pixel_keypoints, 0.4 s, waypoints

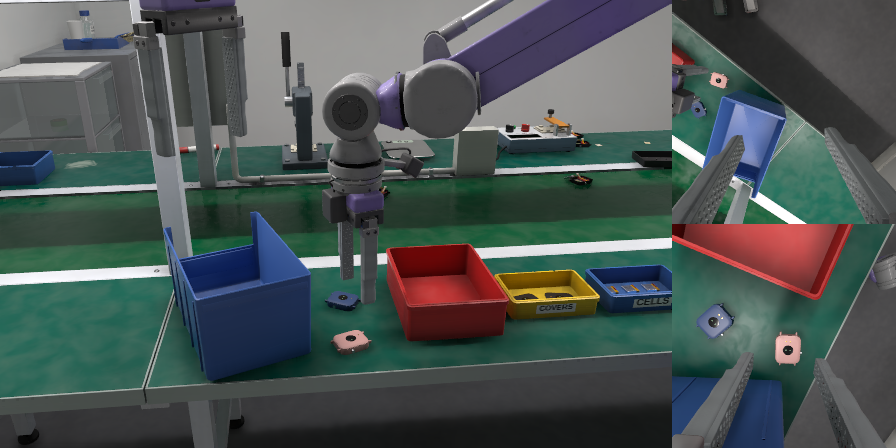R 28 78 791, 2 92 40, 37 37 -85, 60. L -133 -91 587, 1 92 40, -64 32 -70, 80. Camera 1236, -2 -92 -40

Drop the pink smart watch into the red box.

R515499509503601507529641510 L354173500
